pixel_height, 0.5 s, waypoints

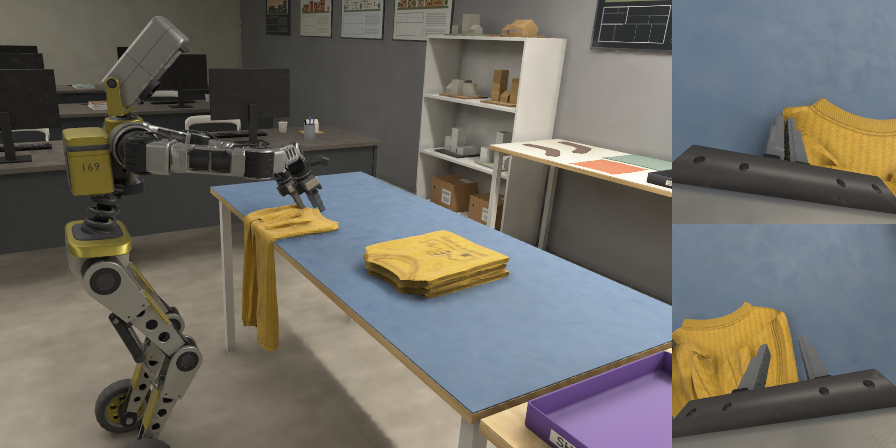R -45 546 1781, 41 88 22, 47 0 -88, 40. L -118 627 2050, 45 86 23, 46 0 -89, 3. Base. Camera 646, 1 32 95, 100 -3 0

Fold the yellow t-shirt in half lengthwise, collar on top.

R331212070501500499500 L300205016499500501498 B501500500
